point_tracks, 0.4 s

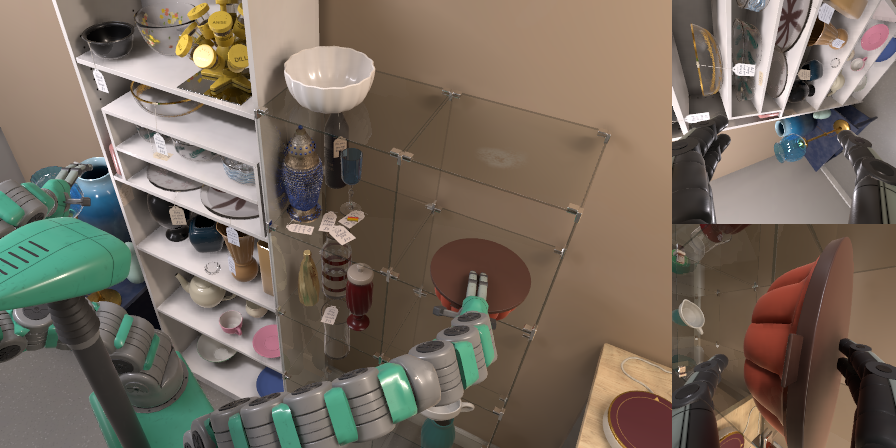R 310 182 1298, 22 -14 97, 15 -97 -17, 120, tips 0 -71 146, 12 66 148, -12 66 148. L -591 -64 1331, 8 -13 99, -6 99 13, 120, tips 0 69 146, 12 -68 146, -12 -68 147. Camera 1398, 0 -74 -68
0: (472.1, 319.2, 1.182)
1: (465.5, 332.3, 1.310)
2: (477.3, 273.6, 1.285)
3: (0.000, -0.071, 0.146)
4: (0.012, 0.066, 0.148)
5: (-0.012, 0.066, 0.148)
10: (51.8, 200.3, 1.212)
11: (81.3, 225.5, 1.340)
12: (81.5, 165.6, 1.321)
13: (0.000, 0.069, 0.146)
14: (0.012, -0.068, 0.146)
15: (-0.012, -0.068, 0.147)

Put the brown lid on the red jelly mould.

0: (474.1, 311.1, 1.172)
1: (467.9, 321.7, 1.297)
2: (477.5, 272.6, 1.280)
4: (0.012, 0.042, 0.152)
5: (-0.012, 0.042, 0.152)
10: (51.9, 200.3, 1.212)
11: (81.3, 225.5, 1.340)
12: (81.6, 165.6, 1.321)
13: (0.000, 0.070, 0.145)
14: (0.012, -0.068, 0.147)
